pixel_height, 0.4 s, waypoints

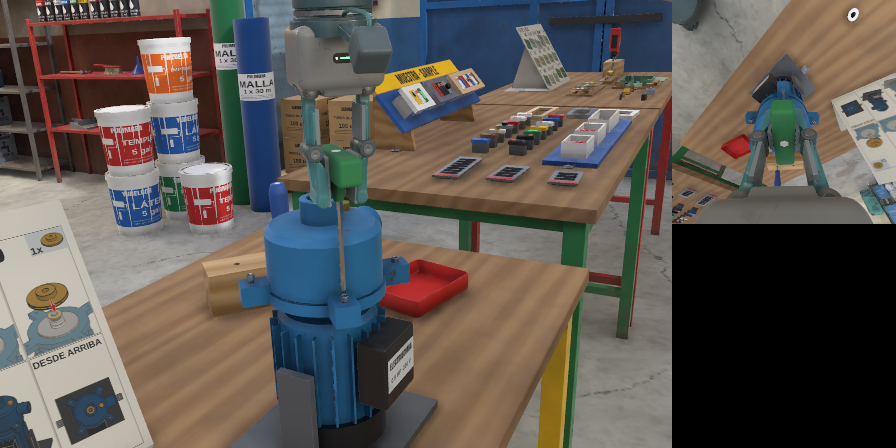R -5 140 533, -2 100 2, -95 -1 -31, 20. Base. Camera 451, -2 31 95, 100 5 0

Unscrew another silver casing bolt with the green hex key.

R335185311500626500491 B500500500
